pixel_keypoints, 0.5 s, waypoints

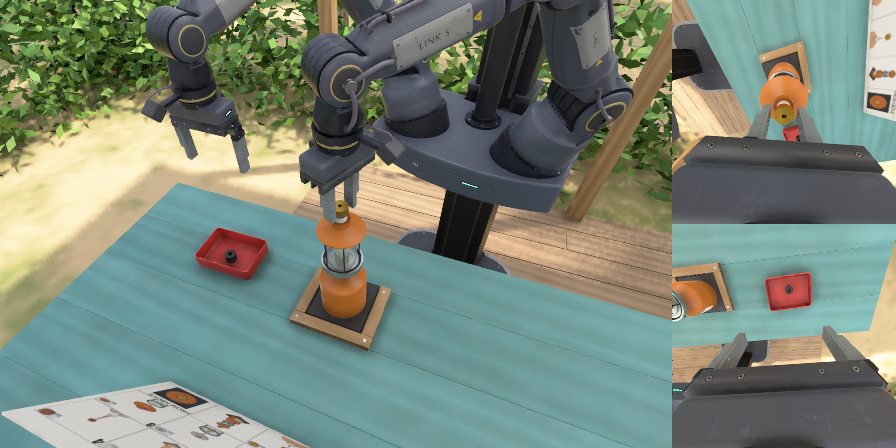R -224 -124 735, 4 69 72, -92 -26 31, 110. L 7 -28 625, 4 70 72, -70 53 -48, 37. Base. Camera 710, -4 -69 -72

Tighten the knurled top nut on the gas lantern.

R363314500410412500354390500 L501379500503480511504467489
